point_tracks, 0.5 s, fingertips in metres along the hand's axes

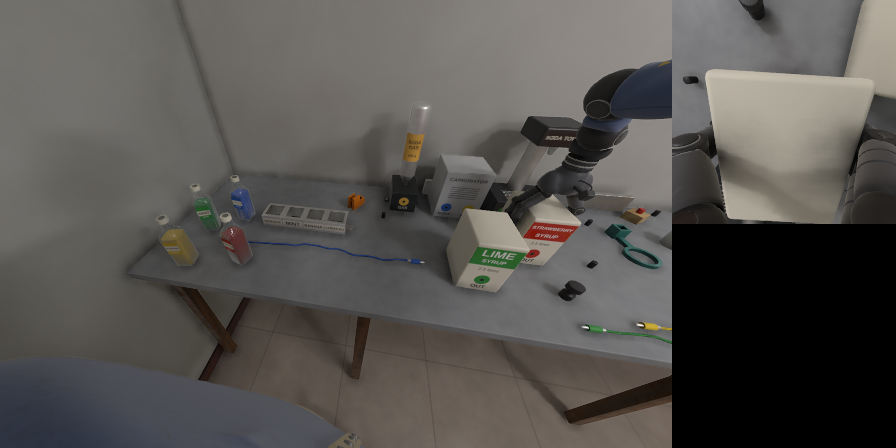R 613 -8 685, 2 76 64, -98 -10 15, 109, tips 0 -65 178, 15 67 179, -15 67 179. Base. Head 35 40. Camera 568, -1 -76 -65
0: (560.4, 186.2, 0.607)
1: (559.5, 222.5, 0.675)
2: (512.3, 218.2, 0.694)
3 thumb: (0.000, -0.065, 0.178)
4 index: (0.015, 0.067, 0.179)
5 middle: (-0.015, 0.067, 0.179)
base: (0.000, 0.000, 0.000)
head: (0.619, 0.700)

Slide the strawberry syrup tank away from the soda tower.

0: (573.3, 196.5, 0.554)
1: (567.2, 234.0, 0.625)
2: (522.2, 230.1, 0.639)
3 thumb: (0.000, -0.041, 0.177)
4 index: (0.015, 0.049, 0.180)
5 middle: (-0.015, 0.051, 0.180)
